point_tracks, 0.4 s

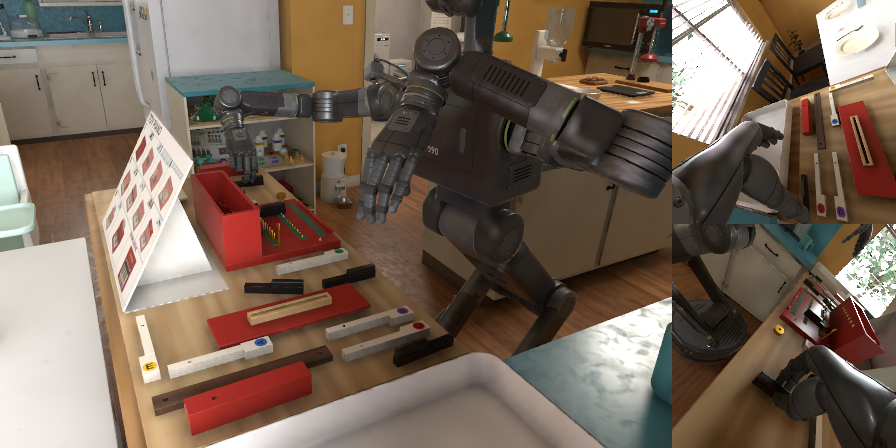R -252 -136 1517, -1 91 42, 45 38 -81, 7, tips 16 37 124, 22 59 126, 3 58 125, -10 40 66, -21 39 60. L 76 -36 795, -1 91 42, 59 -33 74, 96, tips 15 12 123, 21 -106 124, 4 -106 125, -13 -107 122, -28 -104 102. Base. Camera 1416, 1 -91 -42
0: (244.5, 134.7, 1.467)
1: (245.7, 174.1, 1.528)
2: (248.7, 177.0, 1.506)
3: (0.016, 0.037, 0.124)
4: (0.022, 0.059, 0.126)
5: (0.003, 0.058, 0.125)
6: (-0.010, 0.040, 0.066)
7: (-0.021, 0.039, 0.060)
10: (390.0, 120.2, 0.745)
11: (404.3, 188.1, 0.838)
12: (364.5, 211.4, 0.752)
13: (0.015, 0.012, 0.123)
14: (0.021, -0.106, 0.124)
15: (0.004, -0.106, 0.125)
16: (-0.013, -0.107, 0.122)
17: (-0.028, -0.104, 0.102)
base: (0.000, 0.000, 0.000)

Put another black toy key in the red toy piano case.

0: (245.1, 131.6, 1.460)
1: (246.6, 171.7, 1.518)
2: (248.8, 173.8, 1.502)
3: (0.016, 0.055, 0.117)
4: (0.021, 0.053, 0.124)
5: (0.005, 0.050, 0.122)
10: (390.0, 120.1, 0.745)
11: (404.4, 187.9, 0.838)
12: (364.6, 211.2, 0.753)
